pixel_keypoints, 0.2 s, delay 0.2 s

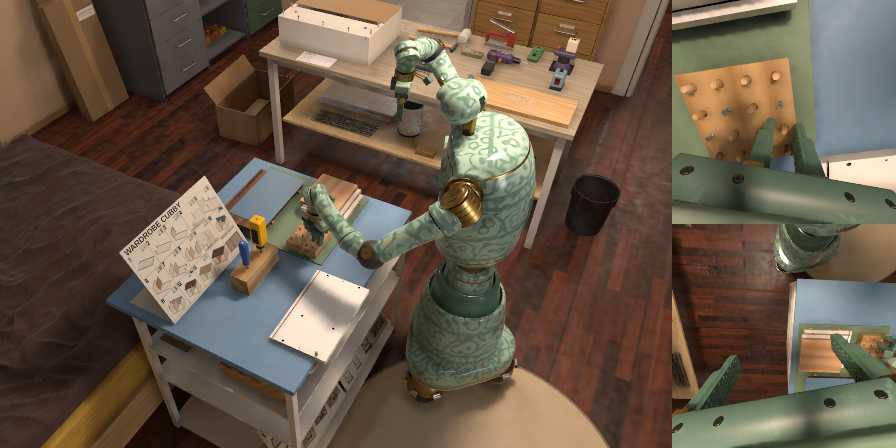R 234 -409 2098, 0 72 69, -22 67 -71, 110. L -66 59 2122, 0 72 69, 66 52 -54, 22. Base. Camera 1562, 0 -72 -69

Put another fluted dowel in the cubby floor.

R567281500 L480486500482525503479520497 B500500500
